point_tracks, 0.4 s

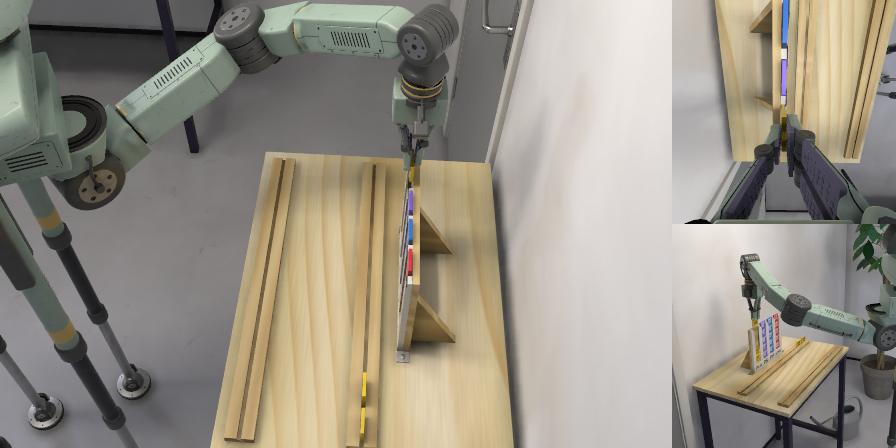R 131 -117 1223, 0 63 78, -100 -5 3, 5. Base. Camera 1156, 0 -63 -78
0: (418.6, 100.5, 1.130)
1: (419.3, 154.5, 1.223)
2: (404.5, 153.8, 1.223)
base: (0.000, 0.000, 0.000)

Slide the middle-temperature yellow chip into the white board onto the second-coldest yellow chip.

0: (418.4, 103.0, 1.134)
1: (418.0, 156.4, 1.227)
2: (406.2, 155.8, 1.228)
